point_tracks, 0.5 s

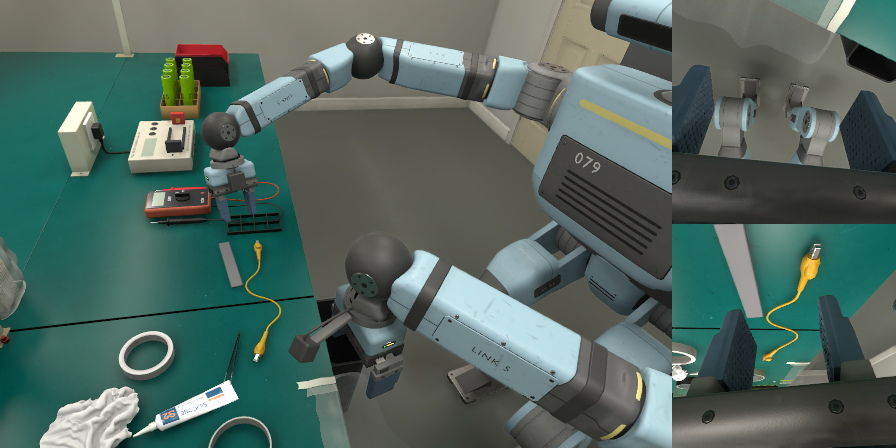R -213 -28 923, 12 92 38, 85 -29 45, 47. L 36 182 591, -7 78 63, -44 -59 68, 94. Camera 670, 7 -78 -63
0: (225.5, 156.1, 0.878)
1: (222.3, 214.3, 0.908)
2: (251.7, 205.8, 0.938)
10: (371.7, 296.1, 0.516)
11: (342.4, 323.0, 0.630)
12: (381.5, 388.5, 0.553)

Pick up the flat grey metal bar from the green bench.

0: (214.2, 179.9, 0.893)
1: (207.4, 236.2, 0.920)
2: (238.5, 230.3, 0.943)
10: (371.9, 296.3, 0.516)
11: (342.5, 323.1, 0.630)
12: (381.7, 388.6, 0.552)
